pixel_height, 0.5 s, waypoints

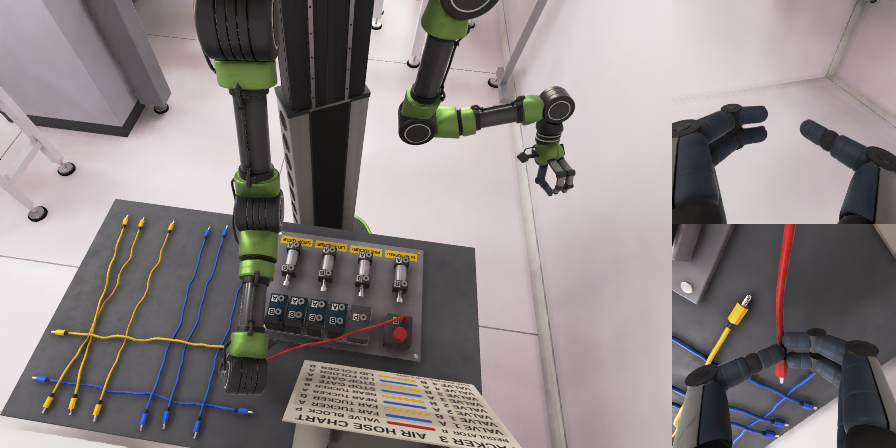R -196 1032 170, 2 100 -6, 57 -6 -82, 0, tips 0 -8 126, 12 7 129, -12 9 129. L 613 829 591, 18 47 -86, 3 88 48, 31, tips 0 24 129, 12 -24 130, -12 -24 130. Base. Camera 1073, 2 86 51, 100 -2 0

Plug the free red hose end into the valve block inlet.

R252355090469507451501t500510494i500491495m500489494 L555194244500500500501t500500500i500500500m500500500 B500500500
